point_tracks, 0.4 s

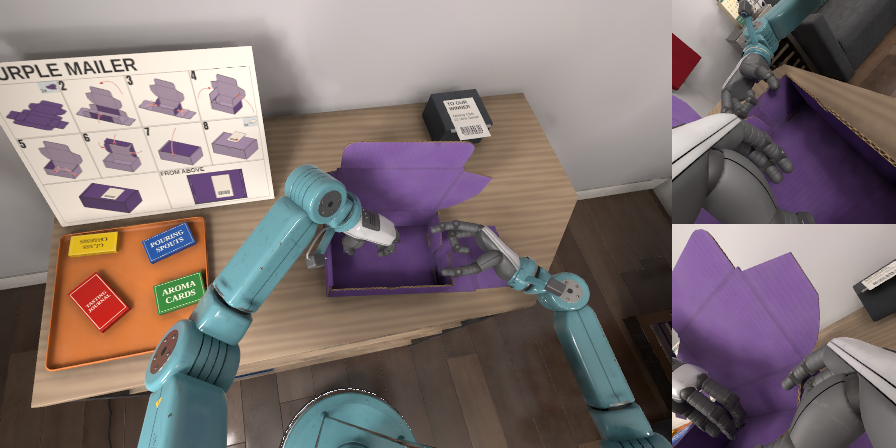R 204 50 679, -99 14 4, -12 -92 37, 48, tips 21 5 125, 16 90 126, 6 44 73. L 58 50 684, -9 41 91, -99 1 -10, 43, tips 15 -18 124, 21 -76 125, 4 -76 125. Base. Camera 694, 8 -41 -91
0: (504.8, 240.5, 0.674)
1: (445.7, 266.4, 0.666)
2: (437.6, 232.9, 0.691)
3: (0.021, 0.005, 0.125)
4: (0.016, 0.090, 0.126)
5: (0.006, 0.044, 0.073)
10: (377.6, 223.2, 0.575)
11: (349.2, 249.1, 0.681)
12: (381.3, 248.5, 0.687)
13: (0.015, -0.018, 0.124)
14: (0.021, -0.076, 0.125)
15: (0.004, -0.076, 0.125)
base: (0.000, 0.000, 0.000)

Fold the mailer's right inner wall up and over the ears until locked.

0: (516.8, 235.6, 0.640)
1: (455.7, 266.8, 0.633)
2: (445.0, 226.9, 0.660)
3: (0.015, 0.001, 0.124)
4: (0.015, 0.093, 0.125)
5: (0.006, 0.044, 0.074)
10: (372.2, 235.6, 0.622)
11: (346.6, 257.9, 0.728)
12: (376.5, 257.1, 0.734)
